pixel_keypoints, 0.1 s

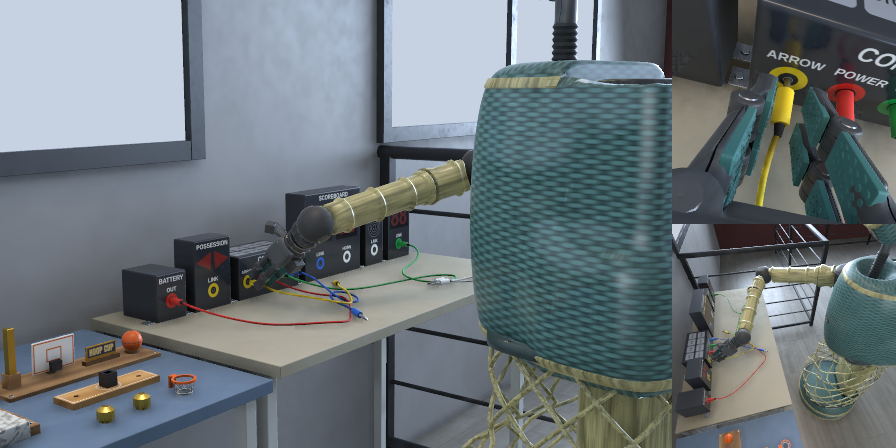R -181 129 2130, -58 56 60, 65 -12 75, 23. Base. Camera 515, 0 -99 -15

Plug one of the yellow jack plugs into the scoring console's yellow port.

R455539498423580498435576498 B500500500
